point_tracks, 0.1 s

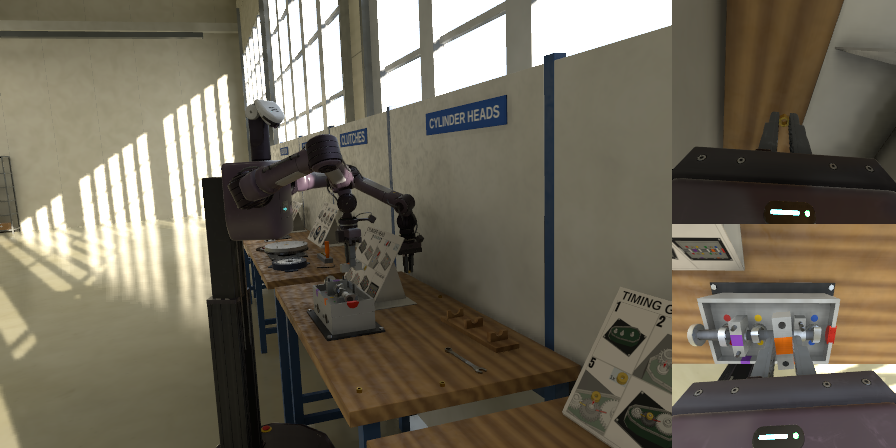R 51 132 1677, 6 99 13, 35 10 -93, 21. L 308 194 2050, 6 99 14, -92 11 -38, 12. Base. Camera 579, -6 -99 -13
0: (347.6, 226.9, 1.661)
1: (347.5, 260.0, 1.696)
2: (352.0, 262.1, 1.657)
10: (406.5, 240.9, 2.033)
11: (404.3, 269.2, 2.044)
12: (410.9, 268.2, 2.056)
base: (0.000, 0.000, 0.000)

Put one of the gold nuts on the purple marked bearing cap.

0: (347.2, 226.8, 1.659)
1: (347.7, 260.3, 1.689)
2: (350.9, 261.8, 1.662)
10: (406.2, 240.7, 2.033)
11: (405.3, 268.8, 2.045)
12: (409.4, 268.2, 2.053)
base: (-0.006, -0.013, -0.076)
